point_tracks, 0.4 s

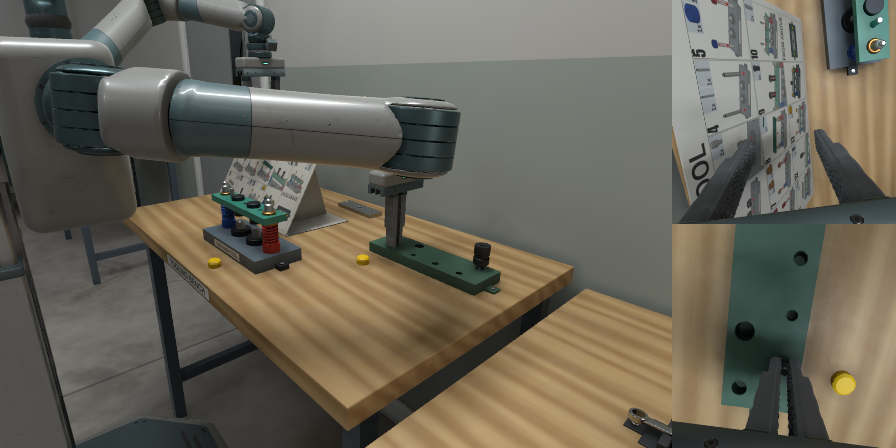R 133 37 978, 0 94 33, -78 21 -60, 9. L -205 -293 1205, 0 94 33, -77 21 -60, 70. Base. Camera 399, 0 -94 -33
0: (395.2, 188.3, 0.939)
1: (397.2, 237.5, 0.986)
2: (388.6, 240.4, 0.969)
10: (260.2, 74.8, 1.166)
11: (248.6, 120.7, 1.179)
12: (276.3, 118.6, 1.232)
base: (0.000, 0.000, 0.000)

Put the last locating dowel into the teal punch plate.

0: (387.5, 161.7, 0.919)
1: (388.6, 213.5, 0.965)
2: (382.4, 215.3, 0.953)
